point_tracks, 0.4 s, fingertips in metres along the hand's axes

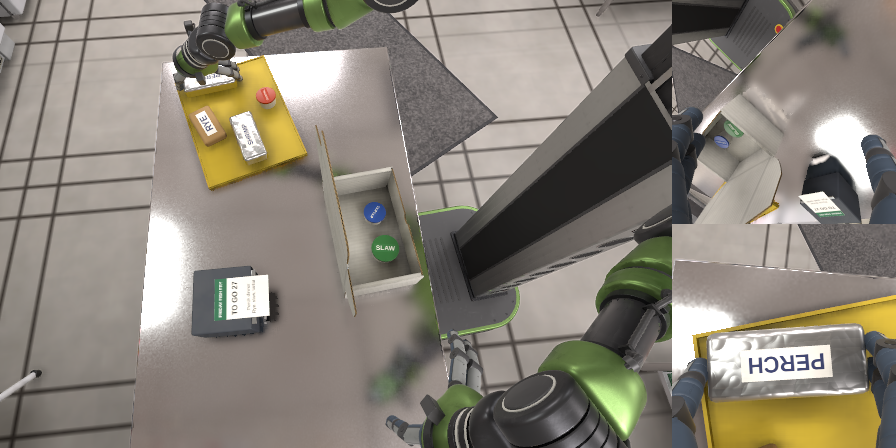R -316 -357 909, -12 -6 99, 96 -26 10, 126, tips 0 -72 146, 12 72 147, -12 74 146. L 129 224 517, -2 0 100, -64 77 -2, 126, tips 0 75 145, 12 -74 147, -12 -74 147. Base. Camera 764, 1 -35 -94
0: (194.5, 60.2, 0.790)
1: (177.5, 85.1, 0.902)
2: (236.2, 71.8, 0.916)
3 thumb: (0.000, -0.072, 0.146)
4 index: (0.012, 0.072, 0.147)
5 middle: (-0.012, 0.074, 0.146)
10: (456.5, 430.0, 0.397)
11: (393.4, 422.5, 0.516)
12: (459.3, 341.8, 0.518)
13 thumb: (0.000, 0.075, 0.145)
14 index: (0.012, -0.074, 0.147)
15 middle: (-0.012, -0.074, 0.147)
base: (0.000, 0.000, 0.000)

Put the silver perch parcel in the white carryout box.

0: (196.2, 45.8, 0.743)
1: (180.0, 74.2, 0.855)
2: (235.8, 59.4, 0.869)
3 thumb: (0.000, -0.063, 0.149)
4 index: (0.012, 0.064, 0.150)
5 middle: (-0.012, 0.068, 0.149)
10: (456.8, 429.9, 0.397)
11: (393.6, 422.5, 0.516)
12: (459.5, 341.7, 0.518)
